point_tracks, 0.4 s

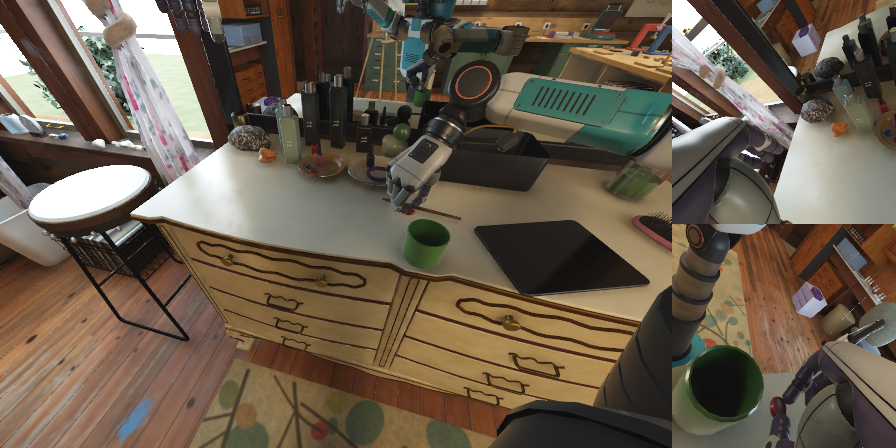R 139 -26 473, -3 70 71, -82 39 -42, 0, tips 18 34 104, 19 61 105, 7 33 73, -8 29 67, -17 31 59. L -171 -265 322, 0 74 68, 51 58 -64, 93, tips 15 10 122, 21 -103 119, 4 -105 123, -13 -106 119, -28 -102 98. Camera 1262, 0 -73 -68
0: (423.1, 154.6, 0.388)
1: (409.2, 207.9, 0.477)
2: (402.1, 211.6, 0.469)
3: (0.018, 0.034, 0.104)
4: (0.019, 0.061, 0.105)
5: (0.007, 0.033, 0.073)
6: (-0.008, 0.029, 0.067)
7: (-0.017, 0.031, 0.059)
10: (163.7, -130.1, 0.240)
11: (214.9, 27.9, 0.286)
12: (200.6, 22.8, 0.358)
13: (0.015, 0.010, 0.122)
14: (0.021, -0.103, 0.119)
15: (0.004, -0.105, 0.123)
16: (-0.013, -0.106, 0.119)
17: (-0.028, -0.102, 0.098)

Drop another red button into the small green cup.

0: (448.2, 170.5, 0.359)
1: (430.8, 225.8, 0.446)
2: (423.7, 230.2, 0.437)
3: (0.018, 0.038, 0.102)
4: (0.019, 0.056, 0.102)
6: (-0.008, 0.029, 0.065)
7: (-0.016, 0.031, 0.060)
10: (163.5, -129.9, 0.241)
11: (214.8, 28.1, 0.286)
12: (200.5, 22.8, 0.358)
